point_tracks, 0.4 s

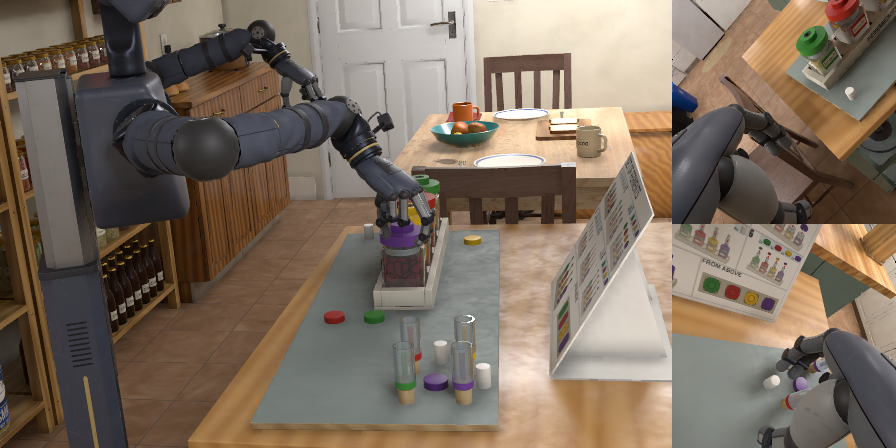R 113 17 1598, 8 95 29, 78 12 -62, 57, tips 15 11 124, 24 83 126, 6 83 125, -10 41 66, -22 39 60. L -84 -274 2362, 9 96 28, -89 -5 45, 56, tips 16 -11 124, 23 -82 126, 6 -82 125, -10 -40 66, -21 -39 59. Base. Camera 669, -8 -96 -28
0: (398.2, 163.3, 1.563)
1: (384.0, 230.0, 1.622)
2: (421.5, 235.9, 1.574)
3: (0.015, 0.011, 0.124)
4: (0.024, 0.083, 0.126)
5: (0.006, 0.083, 0.125)
6: (-0.010, 0.041, 0.066)
7: (-0.022, 0.039, 0.060)
10: (296.5, 63.8, 2.329)
11: (288.0, 112.4, 2.379)
12: (314.7, 112.4, 2.345)
13: (0.016, -0.011, 0.124)
14: (0.023, -0.082, 0.126)
15: (0.006, -0.082, 0.125)
16: (-0.010, -0.040, 0.066)
17: (-0.021, -0.039, 0.059)
base: (0.000, 0.000, 0.000)

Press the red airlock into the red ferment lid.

0: (400.4, 202.4, 1.477)
1: (381.4, 275.2, 1.520)
2: (429.3, 275.3, 1.501)
4: (0.024, 0.083, 0.125)
7: (-0.021, 0.039, 0.060)
10: (296.4, 63.7, 2.329)
11: (288.0, 112.3, 2.379)
12: (314.7, 112.3, 2.345)
14: (0.023, -0.082, 0.125)
base: (0.000, 0.000, -0.001)
